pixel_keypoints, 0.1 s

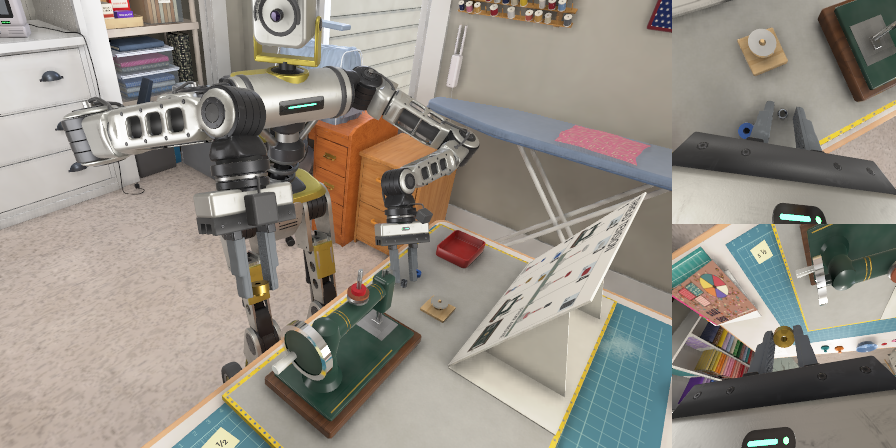R -98 75 535, 12 98 14, 74 -18 65, 27. L 153 117 950, 7 100 2, -97 7 -22, 28. Base. Camera 1519, 6 -84 -55

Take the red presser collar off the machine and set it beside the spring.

R407445500408593505434581495 L566474475557558475581556475 B500500500
